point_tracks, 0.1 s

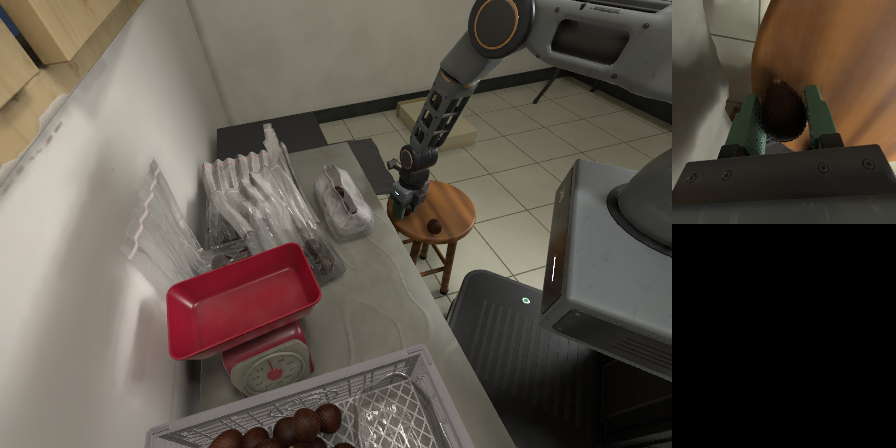R 203 -44 891, -2 67 74, 82 -41 39, 39. Camera 1089, -6 -67 -74
0: (411.7, 176.4, 0.802)
1: (395.9, 212.0, 0.880)
2: (410.6, 204.2, 0.903)

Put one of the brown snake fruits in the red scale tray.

0: (413.8, 168.7, 0.784)
1: (397.9, 205.6, 0.862)
2: (412.0, 198.2, 0.884)
